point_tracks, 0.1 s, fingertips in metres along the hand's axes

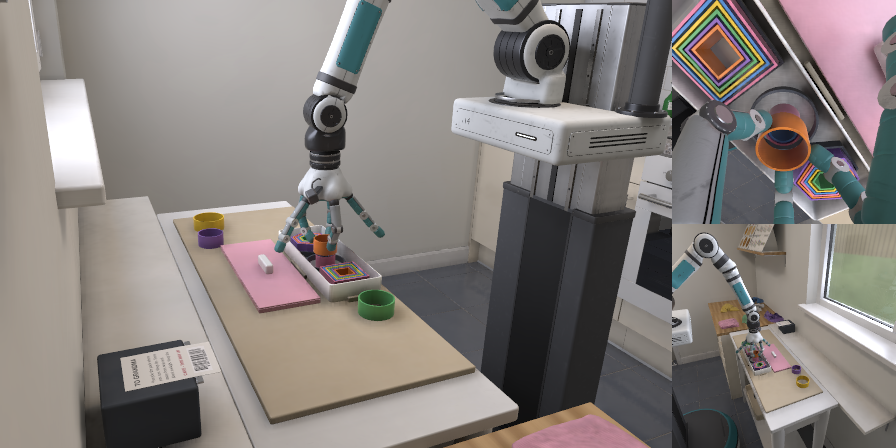R -22 29 1158, -1 94 34, -39 -31 86, 46, tips 0 -31 147, 107 -35 134, 18 24 147, -19 25 147, -107 -34 135. Base. Camera 496, 2 -94 -34
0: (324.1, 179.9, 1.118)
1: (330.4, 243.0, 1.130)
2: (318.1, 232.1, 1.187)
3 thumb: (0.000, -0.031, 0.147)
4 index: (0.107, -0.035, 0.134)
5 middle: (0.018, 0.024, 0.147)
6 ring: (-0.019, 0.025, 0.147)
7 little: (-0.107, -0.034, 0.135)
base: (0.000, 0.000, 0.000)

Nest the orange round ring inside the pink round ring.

0: (324.2, 184.0, 1.121)
1: (329.1, 245.5, 1.140)
2: (319.7, 237.1, 1.183)
3 thumb: (0.000, -0.029, 0.146)
5 middle: (0.016, 0.023, 0.146)
6 ring: (-0.018, 0.025, 0.146)
7 little: (-0.109, -0.035, 0.132)
